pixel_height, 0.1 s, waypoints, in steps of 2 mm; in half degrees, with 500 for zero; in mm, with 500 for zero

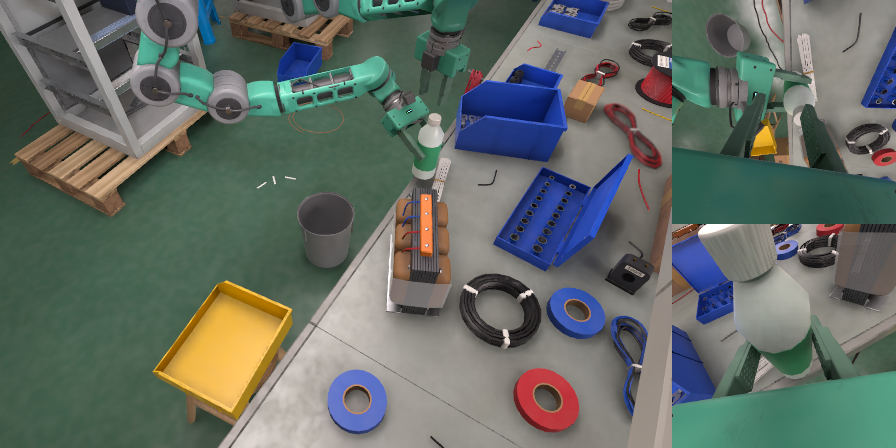R 240 731 818, 56 42 -71, -78 0 -62, 58. L 228 608 871, 0 100 1, 64 0 -76, 46. Camera 1643, 0 78 63, 100 0 0

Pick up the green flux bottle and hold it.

R425148456500501500487 L429100517499500500500
